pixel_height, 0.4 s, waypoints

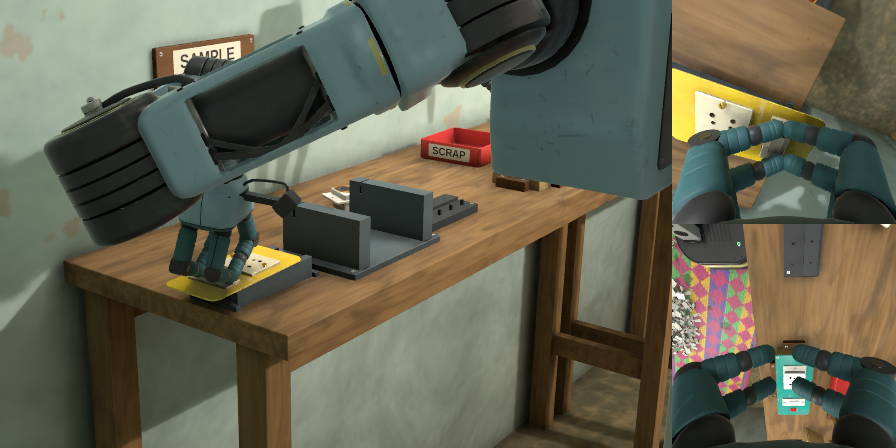R 265 291 1483, 0 100 0, -79 0 62, 14, tips 19 -15 109, 19 15 109, -19 15 109, -19 -15 110. L -132 408 1049, -7 99 10, -31 7 -95, 0, tips 19 6 109, 19 -7 109, -19 -6 108, -19 6 109. Base. Camera 434, 0 31 95, 100 0 0

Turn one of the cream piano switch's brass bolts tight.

R514103144500500500499t500500500i500500500m500500500r500500500 L216284025t500495496i500509493m500508494r500492494 B500500500
